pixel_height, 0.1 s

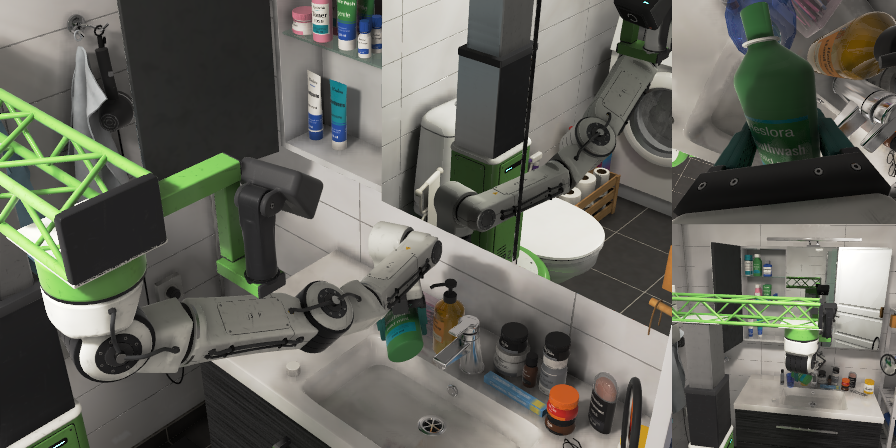R 110 1227 1506, 12 99 3, 99 -13 3, 74. Camera 1344, -1 54 84, 100 2 0

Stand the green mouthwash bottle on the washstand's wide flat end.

R402331109511500502490
